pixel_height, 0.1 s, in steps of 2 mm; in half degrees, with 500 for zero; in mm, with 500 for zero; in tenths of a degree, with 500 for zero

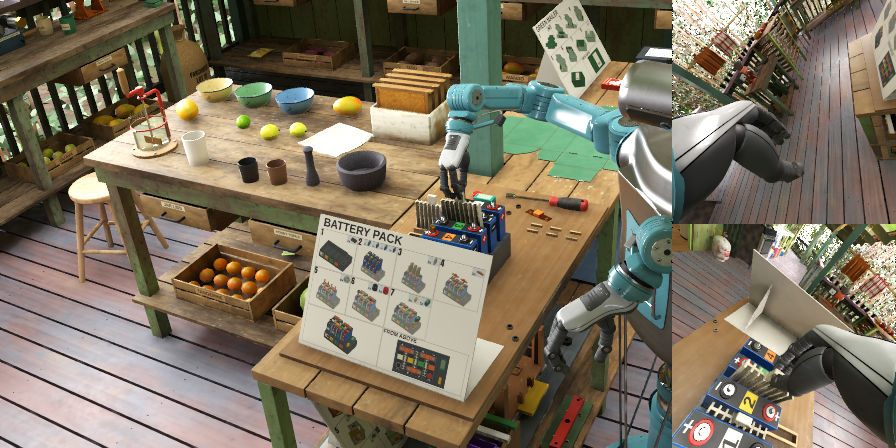R 174 938 1654, 7 99 -9, -62 -2 -79, 5, tips 14 36 124, 22 55 126, 4 57 126. L 269 841 935, 0 100 0, 99 0 12, 43, tips 15 -18 125, 21 -76 126, 5 -76 126. Base. Camera 2036, -6 51 86, 99 12 0

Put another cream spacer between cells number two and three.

R457200536497500495495t504519493i499487494m500494497 L580357598500500500499t500500500i500500500 B500500500
